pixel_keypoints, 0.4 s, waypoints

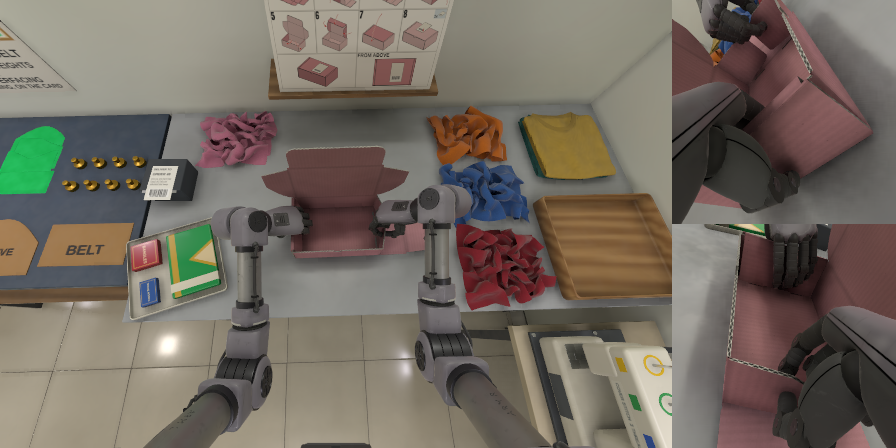R 131 31 769, -13 55 82, -92 -37 10, 0, tips 13 38 108, 21 49 109, 5 46 61, -12 43 56, -28 39 49. L -120 21 793, 3 14 99, -98 18 1, 15, tips 15 -39 123, 22 -67 124, 5 -70 124, -13 -72 122, -33 -72 109. Base. Head 0 69. Camera 1571, 0 -36 -93

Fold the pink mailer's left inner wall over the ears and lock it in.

R556480513547521508540518508t506517490i499484487m500500502r500500500l500500502 L453524499457511499463510498t503476489i499510497m500503499r500504499l500503500 B500500500 E499500
